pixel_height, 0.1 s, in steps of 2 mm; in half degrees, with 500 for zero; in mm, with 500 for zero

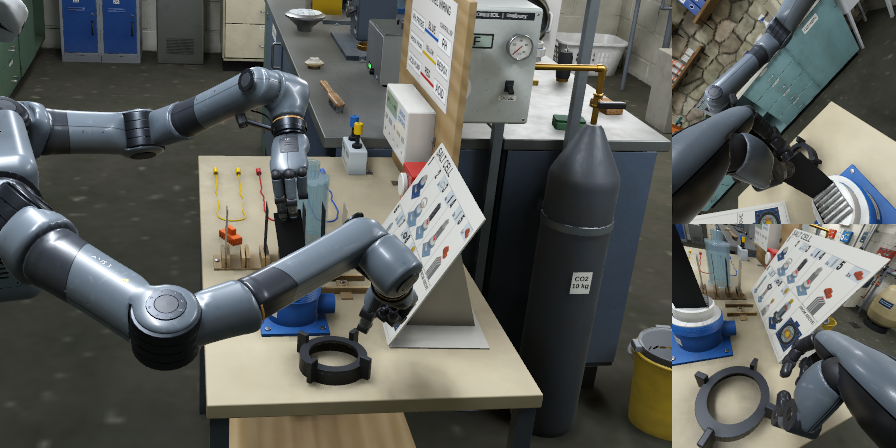R 107 782 1398, -31 93 20, 55 0 83, 7, tips 17 30 107, 25 62 109, 6 44 75, -13 40 67. L -49 658 1580, 14 99 -8, -5 8 100, 0, tips 17 -42 123, 24 -55 124, 6 -54 124, -13 -42 57. Camera 1744, 2 39 92, 100 -6 0

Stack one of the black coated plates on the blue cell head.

R370323481500500500499t500499500i500500500m500500500r500500499 L293215538499500509500t502484494i499509496m500508496r500501501
